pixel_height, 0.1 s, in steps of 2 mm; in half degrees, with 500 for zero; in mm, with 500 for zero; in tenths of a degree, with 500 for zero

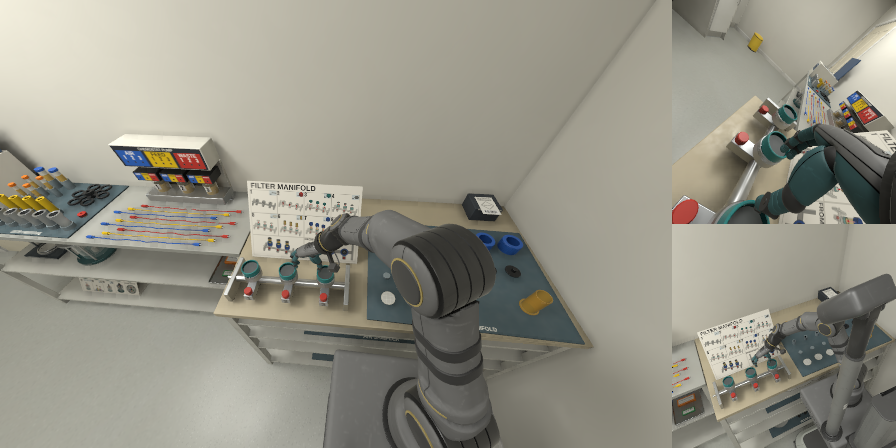R -87 596 380, -3 100 -2, -97 -3 24, 59, tips 13 3 104, 18 75 106, 3 75 105. Base. Camera 1549, 0 73 69, 100 0 0

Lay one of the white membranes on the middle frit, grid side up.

R328268477500503499501t500499500m500500500 B500500500
